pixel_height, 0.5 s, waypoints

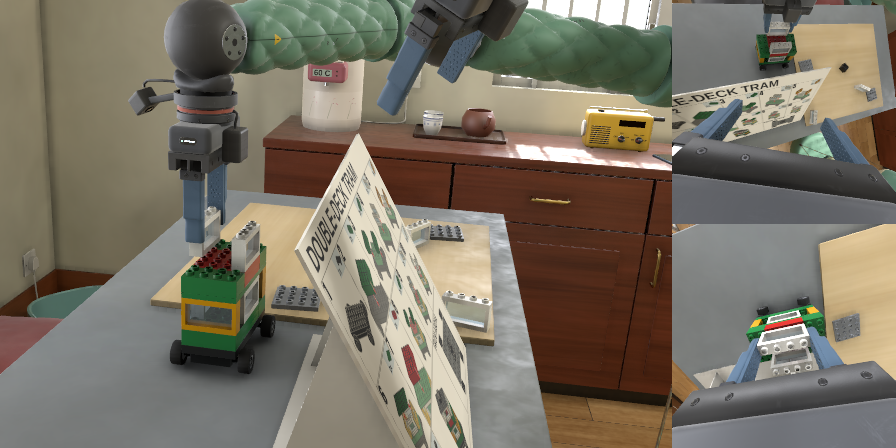R -136 281 875, 0 100 0, 18 0 98, 63. L 87 92 750, -32 87 38, 54 -16 83, 110. Base. Camera 440, 2 30 95, 100 -5 0

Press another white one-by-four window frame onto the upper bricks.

R206231148500499500487 L423081348 B500500500
